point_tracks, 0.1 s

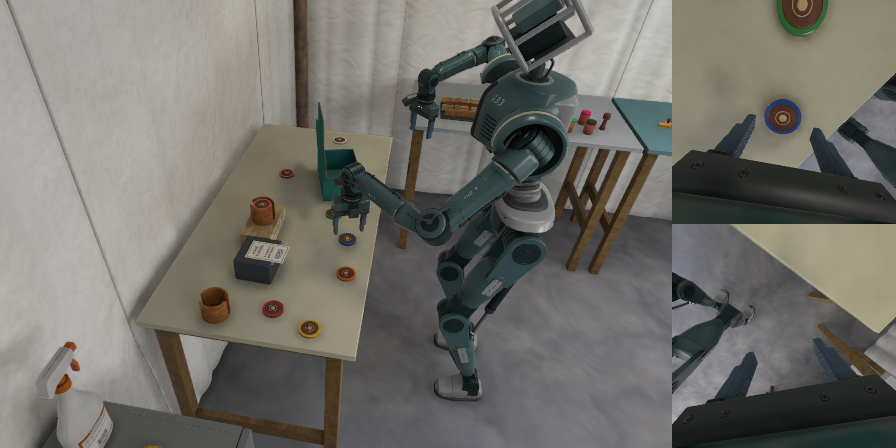R 331 -363 1857, -3 79 61, -59 -51 63, 78. L 41 16 1535, -5 78 63, 97 -12 22, 76. Base. Camera 1011, 3 -78 -62
0: (424.1, 101.0, 1.783)
1: (428.7, 135.0, 1.826)
2: (411.1, 125.3, 1.888)
10: (350.3, 197.6, 1.460)
11: (362.0, 226.1, 1.545)
12: (333.3, 229.6, 1.524)
base: (0.000, 0.000, 0.000)

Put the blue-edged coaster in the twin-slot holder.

0: (424.0, 101.0, 1.783)
1: (428.6, 135.1, 1.826)
2: (411.1, 125.3, 1.888)
10: (349.9, 198.7, 1.462)
11: (361.6, 227.0, 1.548)
12: (333.0, 230.5, 1.527)
